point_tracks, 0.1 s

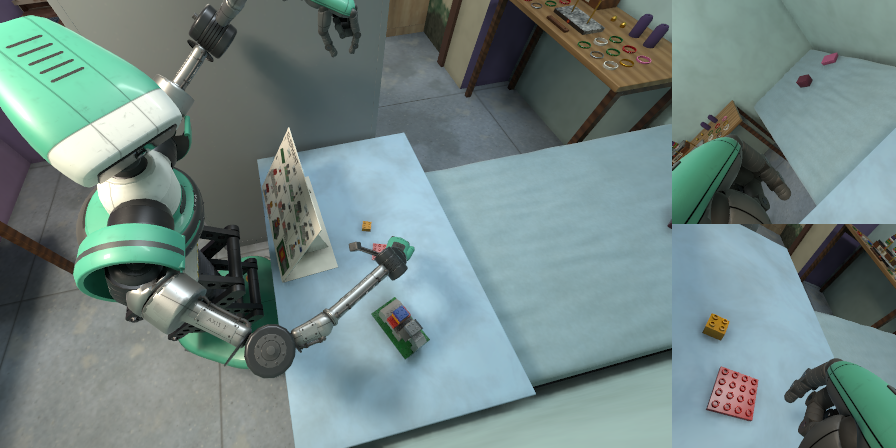R 166 110 961, 3 53 85, 42 -78 47, 53, tips 15 0 124, 15 93 125, 7 44 74, -10 39 64, -22 40 59. L 15 -399 715, 14 50 85, -99 10 10, 14, tips 15 -27 124, 15 -67 125, 7 -43 74, -10 -40 66, -21 -39 60. Base. Camera 1697, -3 -53 -85
0: (394.5, 240.0, 0.859)
1: (385.0, 268.7, 0.944)
2: (393.2, 249.0, 0.978)
3: (0.015, 0.000, 0.124)
4: (0.015, 0.093, 0.125)
5: (0.007, 0.044, 0.074)
6: (-0.010, 0.039, 0.064)
7: (-0.022, 0.040, 0.059)
10: (334.4, -11.8, 0.613)
11: (334.5, 49.5, 0.717)
12: (349.1, 47.1, 0.713)
13: (0.015, -0.027, 0.124)
14: (0.015, -0.067, 0.125)
15: (0.007, -0.043, 0.074)
16: (-0.010, -0.040, 0.066)
17: (-0.021, -0.039, 0.060)
base: (0.000, 0.000, 0.000)

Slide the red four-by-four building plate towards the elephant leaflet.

0: (389.3, 229.7, 0.911)
1: (383.0, 258.5, 0.994)
2: (386.5, 239.0, 1.031)
6: (-0.010, 0.040, 0.066)
10: (334.4, -11.8, 0.613)
11: (334.6, 49.4, 0.717)
12: (349.1, 47.1, 0.713)
13: (0.015, -0.026, 0.124)
15: (0.006, -0.044, 0.074)
16: (-0.010, -0.041, 0.065)
17: (-0.021, -0.039, 0.059)
